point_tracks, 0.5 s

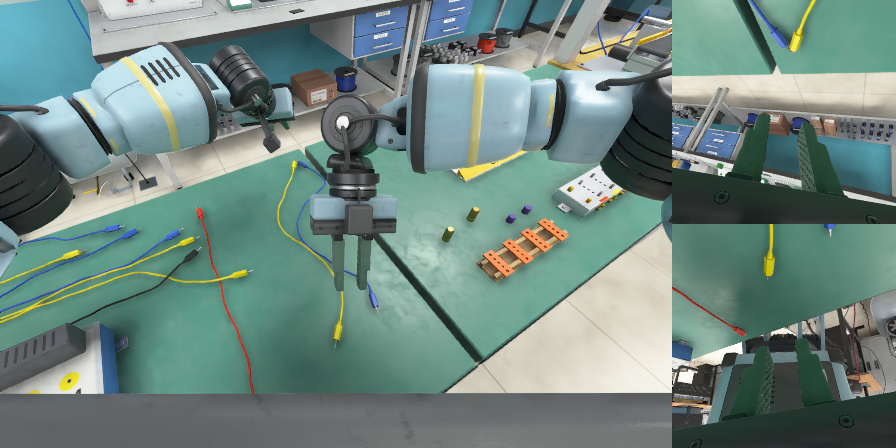R 21 80 407, -2 98 20, 98 -2 17, 22. L -132 -227 652, 9 -1 100, -99 10 9, 26. Base. Head 0 51. Camera 1363, 0 -63 -78
0: (351.7, 195.4, 0.383)
1: (335.0, 280.1, 0.404)
2: (363.6, 278.5, 0.411)
10: (258.8, 102.2, 0.532)
11: (267.6, 124.9, 0.654)
12: (287.1, 122.4, 0.650)
base: (0.000, 0.000, 0.000)
head: (-0.001, 0.891)

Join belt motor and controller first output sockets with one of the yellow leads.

0: (351.4, 234.7, 0.463)
1: (329.2, 303.5, 0.476)
2: (354.0, 307.7, 0.472)
10: (263.3, 145.4, 0.606)
11: (276.9, 151.3, 0.727)
12: (293.7, 154.4, 0.718)
